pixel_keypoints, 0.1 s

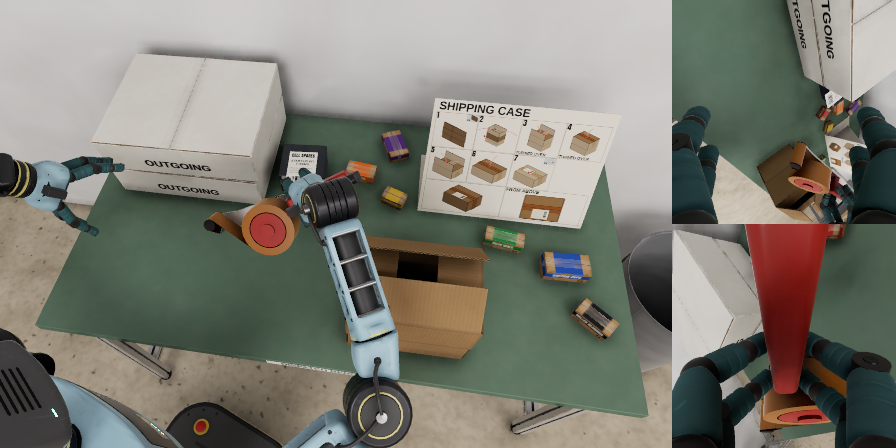R -67 -54 909, -27 -10 96, 45 86 22, 15, tips 19 -15 130, 19 17 130, -19 17 131, -19 -14 131. L -452 -54 881, 43 13 89, 40 -91 -6, 112, tips 19 66 131, 19 -66 131, -19 -66 131, -19 66 131. Base. Camera 1062, -2 -51 -86

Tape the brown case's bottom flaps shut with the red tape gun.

R505453438486434446492447445t500524488i500463476m500459474r500537475 L200437500t500500500i500500500 B500500500
